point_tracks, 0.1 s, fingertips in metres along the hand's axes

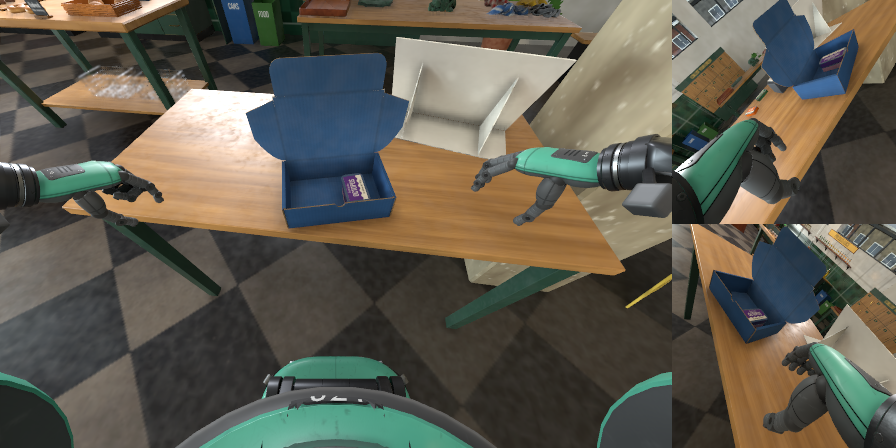R 303 -43 415, -8 49 87, -57 -74 36, 76, tips 15 1 124, 21 92 125, 4 93 126, -13 92 121, -27 94 107. L -379 -30 442, 10 45 89, -56 76 -33, 28, tips 15 -17 124, 15 -77 126, 6 -44 75, -10 -40 66, -21 -39 60. Base. Head 0 46. Camera 1264, 0 -58 -81
0: (559.6, 150.1, 0.311)
1: (520.9, 218.9, 0.398)
2: (477.5, 182.6, 0.433)
3 thumb: (0.015, 0.001, 0.124)
4 index: (0.021, 0.092, 0.125)
5 middle: (0.004, 0.093, 0.126)
6 ring: (-0.013, 0.092, 0.121)
7 little: (-0.027, 0.094, 0.107)
10: (74.0, 166.6, 0.335)
11: (132.3, 217.0, 0.434)
12: (153.0, 198.8, 0.450)
13 thumb: (0.015, -0.017, 0.124)
14 index: (0.015, -0.077, 0.126)
15 middle: (0.006, -0.044, 0.075)
16 ring: (-0.010, -0.040, 0.066)
17 little: (-0.021, -0.039, 0.060)
base: (0.000, 0.000, 0.000)
head: (-0.001, 0.801)

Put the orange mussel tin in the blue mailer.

0: (559.6, 150.0, 0.311)
1: (521.0, 218.9, 0.398)
2: (477.5, 182.5, 0.433)
3 thumb: (0.015, 0.000, 0.124)
7 little: (-0.027, 0.094, 0.108)
10: (73.8, 166.6, 0.335)
11: (127.7, 220.9, 0.430)
12: (157.0, 195.1, 0.453)
13 thumb: (0.015, -0.002, 0.125)
14 index: (0.018, -0.094, 0.127)
15 middle: (0.004, -0.053, 0.104)
16 ring: (-0.010, -0.038, 0.084)
17 little: (-0.020, -0.036, 0.070)
